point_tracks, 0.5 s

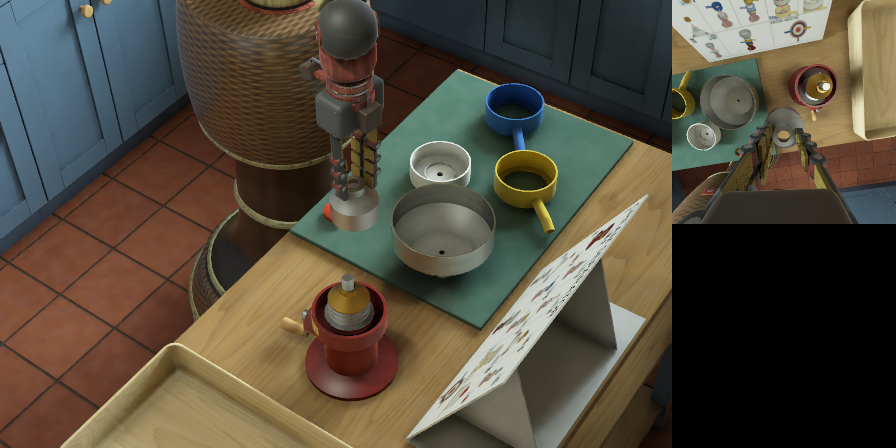R 26 -66 1673, 4 69 72, -70 54 -47, 34. Camera 1444, -4 -70 -71
0: (349.8, 117.8, 1.586)
1: (364.7, 169.2, 1.686)
2: (339.5, 188.1, 1.660)

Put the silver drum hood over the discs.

0: (342.4, 165.2, 1.511)
1: (357.4, 217.5, 1.609)
2: (333.1, 236.3, 1.585)
